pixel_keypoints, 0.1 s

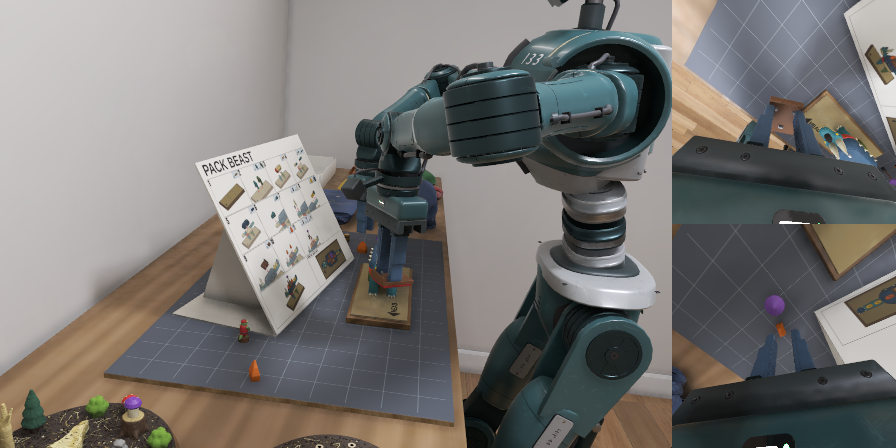R 67 5 1401, -6 96 27, -57 19 -80, 22. L 82 70 949, -8 96 26, -38 -27 88, 28. Base. Camera 461, 7 -96 -28

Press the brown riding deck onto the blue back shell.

R531431508531505508522510507 L560434535551537534554550536 B500500500
